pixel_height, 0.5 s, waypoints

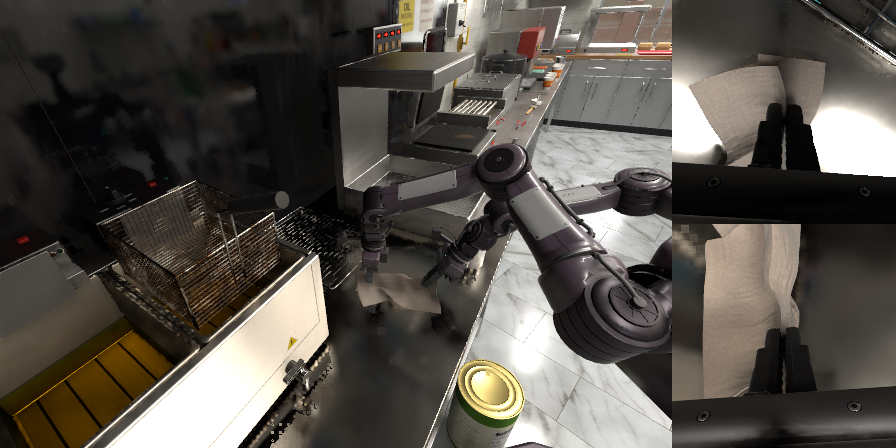R 219 681 692, -57 82 7, 20 6 98, 3. L 56 682 722, -7 100 1, 20 1 98, 3. Camera 720, -4 55 83, 100 7 0

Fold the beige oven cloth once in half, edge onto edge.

R424269086493501506502 L366264089489501505497
